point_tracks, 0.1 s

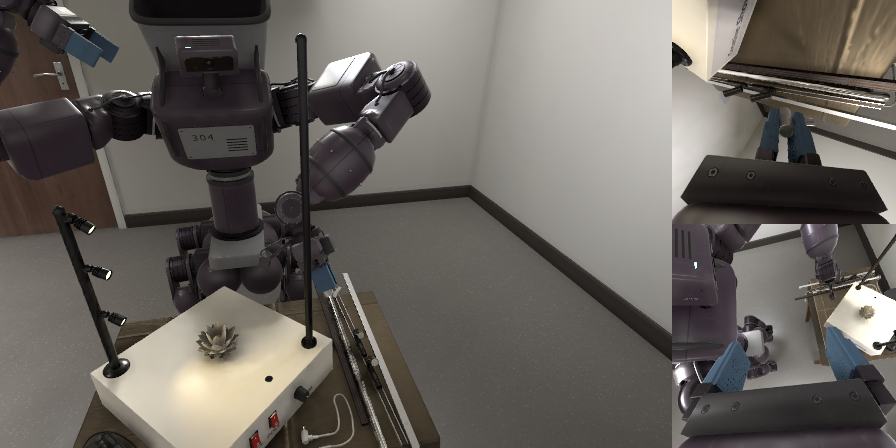R -471 -342 790, 77 49 40, 18 44 -88, 94. L -20 124 830, 41 91 9, 11 -15 98, 14. Camera 599, 0 -89 -46
0: (35.8, 9.5, 0.742)
1: (109.5, 50.6, 0.841)
2: (89.7, 54.0, 0.740)
10: (301.9, 230.4, 0.819)
11: (326.6, 279.8, 0.846)
12: (324.3, 284.6, 0.813)

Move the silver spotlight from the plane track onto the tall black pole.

0: (35.9, 9.4, 0.742)
1: (109.5, 50.6, 0.841)
2: (89.8, 53.9, 0.740)
10: (292.9, 226.1, 0.820)
11: (317.9, 277.9, 0.829)
12: (316.3, 279.7, 0.800)
